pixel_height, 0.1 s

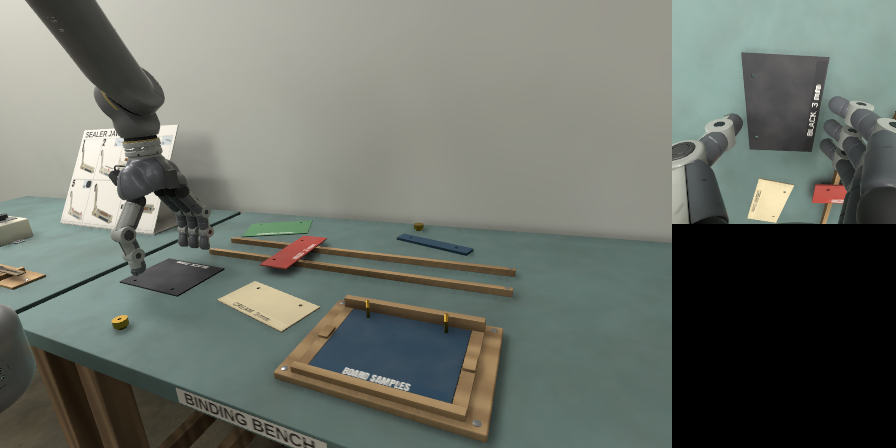R -339 246 676, 1 100 0, 47 0 88, 101, tips 0 -64 176, 30 61 178, 0 61 178, -30 61 178. Base. Camera 302, -3 31 95, 100 8 0

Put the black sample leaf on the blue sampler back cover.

R169259033500500500499t500500499i500501500m500500500
